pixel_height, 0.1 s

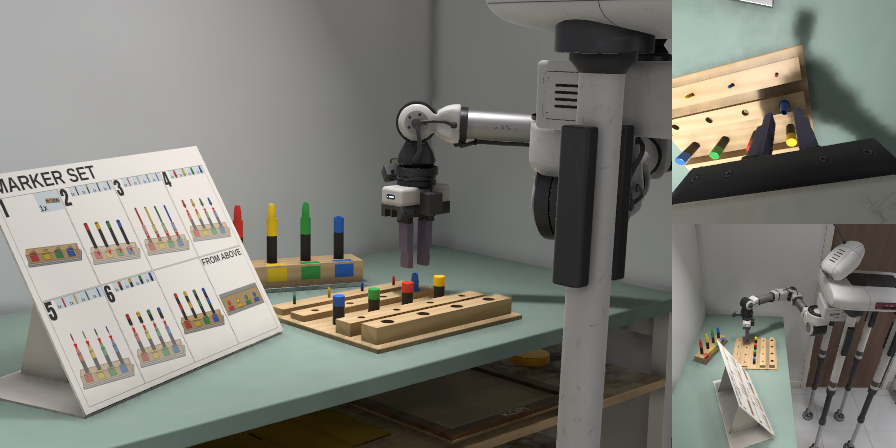R 130 359 1765, 0 100 -1, 76 1 65, 27. Base. Camera 429, 0 17 99, 100 -1 0

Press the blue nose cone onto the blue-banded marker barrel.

R414263061 B500500500
